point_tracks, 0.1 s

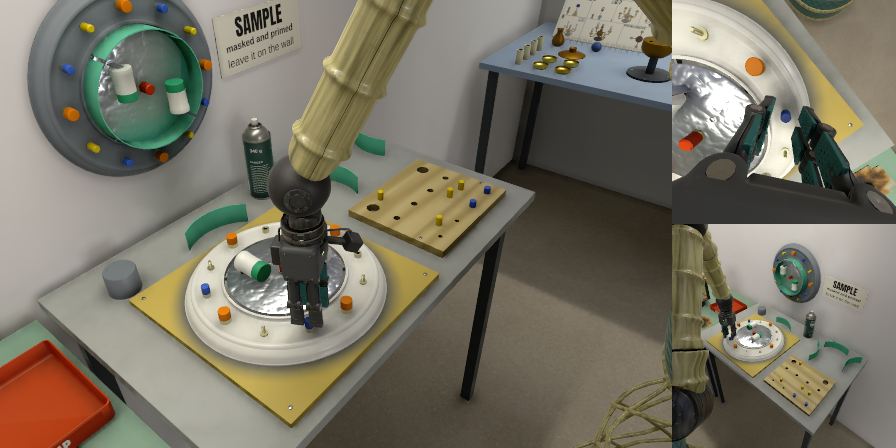R -42 133 864, 3 81 59, -19 59 -79, 34. Base. Camera 691, -3 -81 -59
0: (303.8, 247.2, 0.793)
1: (312.6, 293.6, 0.886)
2: (305.0, 317.0, 0.843)
base: (0.000, 0.000, 0.000)

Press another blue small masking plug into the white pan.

0: (322.5, 224.9, 0.809)
1: (330.1, 272.9, 0.900)
2: (322.4, 294.8, 0.859)
